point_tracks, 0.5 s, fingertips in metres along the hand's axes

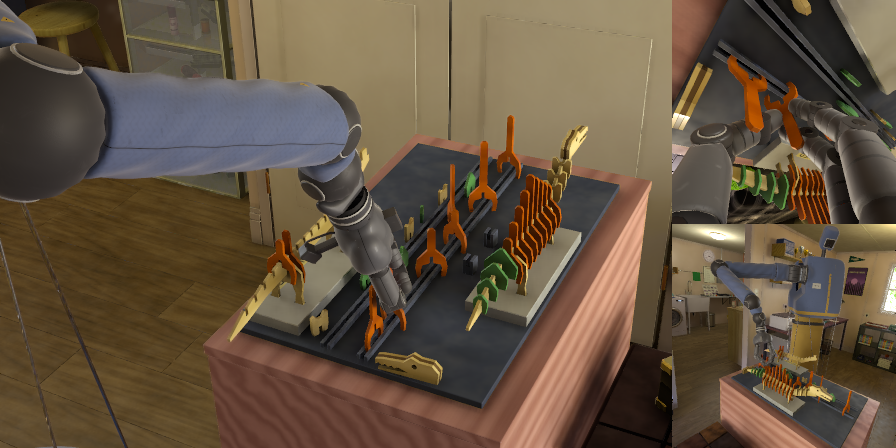R 80 91 1449, 33 60 73, -19 -72 67, 0, tips 0 -12 176, 15 14 178, -15 5 176. Base. Camera 927, -5 -85 -53
0: (365.8, 238.4, 1.361)
1: (394.4, 294.8, 1.442)
2: (391.0, 283.8, 1.455)
3 thumb: (0.000, -0.012, 0.176)
4 index: (0.015, 0.014, 0.178)
5 middle: (-0.015, 0.005, 0.176)
base: (0.000, 0.000, 0.000)

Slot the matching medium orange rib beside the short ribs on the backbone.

0: (365.2, 224.6, 1.351)
1: (394.0, 282.1, 1.432)
2: (390.7, 271.2, 1.445)
3 thumb: (0.000, -0.006, 0.173)
4 index: (0.015, 0.005, 0.175)
5 middle: (-0.015, 0.004, 0.175)
